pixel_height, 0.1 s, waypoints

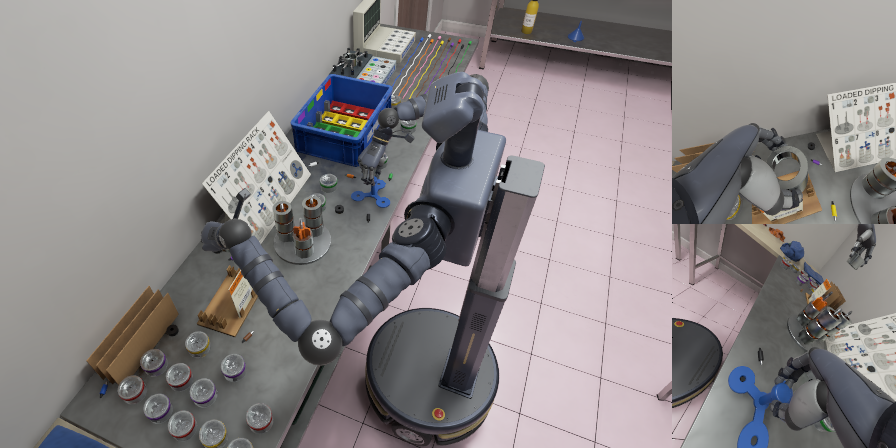R 90 1207 1316, 1 100 -1, -62 0 -78, 21, tips 15 28 124, 24 63 125, 6 65 126, -10 40 58, -21 40 52. L -330 1003 878, 15 87 47, 96 -1 -29, 56, tips 15 -11 125, 23 -82 125, 6 -83 126, -10 -43 56, -22 -41 51. Base. Camera 1305, -3 74 67, 100 4 0

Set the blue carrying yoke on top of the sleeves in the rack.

R372175114501500501485t502526491i497487496m500486494r500501499l501500501 L236233295499508500486t503467493i499515498m500519495r500501500l501501501 B500500500
